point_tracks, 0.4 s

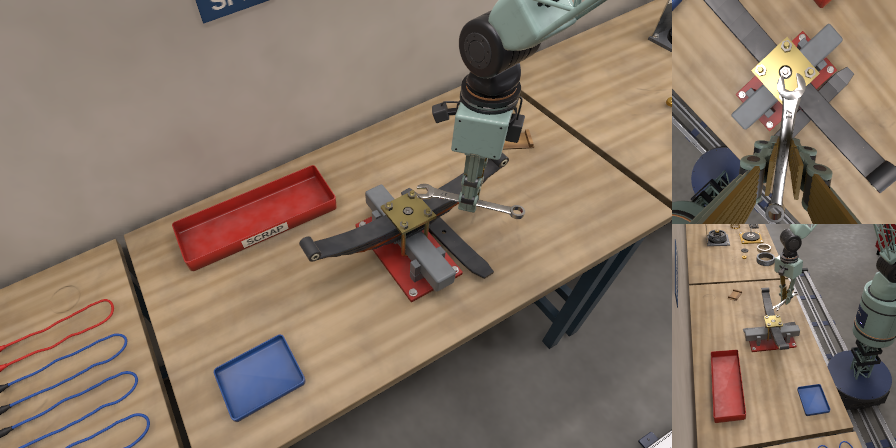R 265 -54 945, 9 62 78, 37 -75 55, 16. Base. Camera 960, -9 -60 -79
0: (477.2, 151.2, 0.851)
1: (466.7, 202.5, 0.935)
2: (470.8, 189.3, 0.955)
base: (0.000, 0.000, 0.000)

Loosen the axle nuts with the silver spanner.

0: (463.1, 114.4, 0.891)
1: (458.1, 163.5, 0.980)
2: (454.5, 156.7, 0.992)
